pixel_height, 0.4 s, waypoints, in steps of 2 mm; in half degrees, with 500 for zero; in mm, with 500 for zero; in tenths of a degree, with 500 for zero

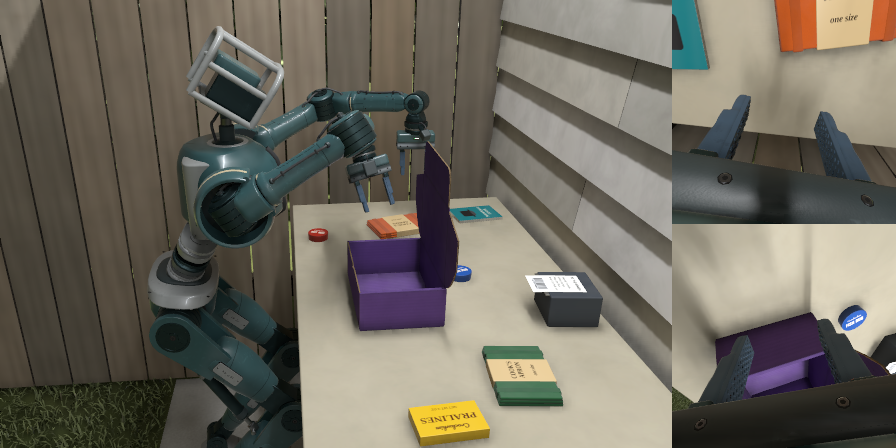R 104 603 1561, 28 90 -33, 95 -22 20, 60. L 230 604 1841, 0 100 0, -100 0 1, 60. Base. Camera 1547, -1 39 92, 100 1 0

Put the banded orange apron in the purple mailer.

R374204463517547499500 L421178463500552499500 B500500500
